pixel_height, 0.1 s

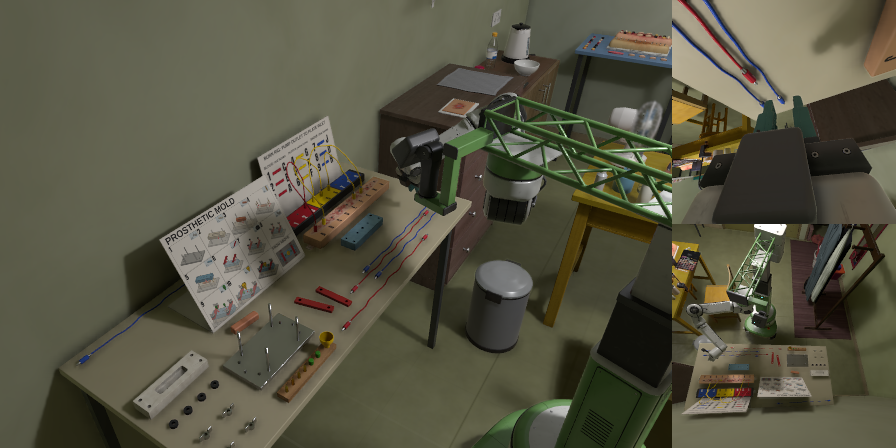R 285 994 1656, 30 88 38, -70 -7 71, 26. Base. Camera 1086, 0 57 82, 100 1 0

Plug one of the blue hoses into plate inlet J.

R422191071517487481500 B500500500
